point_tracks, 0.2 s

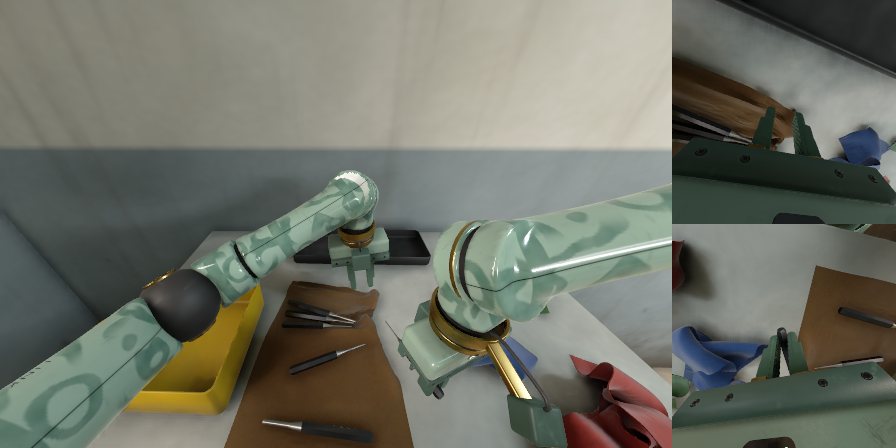R 132 212 304, -1 85 53, -92 20 -33, 12. L 56 125 490, 13 83 54, 99 -15 -1, 25. Base. Head 0 32. Camera 1243, 0 -85 -52
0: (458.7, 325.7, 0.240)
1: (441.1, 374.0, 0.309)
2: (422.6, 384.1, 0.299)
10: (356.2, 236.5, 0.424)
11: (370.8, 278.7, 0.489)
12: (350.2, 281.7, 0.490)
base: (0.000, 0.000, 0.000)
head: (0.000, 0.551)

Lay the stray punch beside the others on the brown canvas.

0: (464.0, 318.2, 0.238)
1: (443.0, 370.3, 0.305)
2: (431.0, 378.6, 0.297)
10: (358.0, 237.3, 0.419)
11: (373.0, 277.5, 0.489)
12: (351.0, 280.0, 0.492)
head: (-0.002, 0.551)
